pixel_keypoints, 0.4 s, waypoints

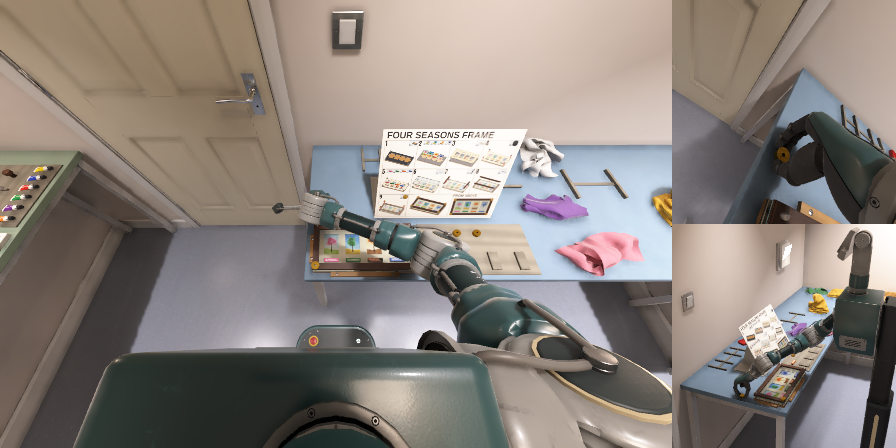R -76 -43 814, 0 46 89, -1 -89 46, 16, tips 15 32 124, 24 62 125, 6 65 125, -11 43 56, -22 41 51. Base. Head 0 62. Camera 1493, 0 -47 -88

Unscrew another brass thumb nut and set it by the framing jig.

R475452501478485506478478497t500508498i500497499m500495498r500500500l500500500
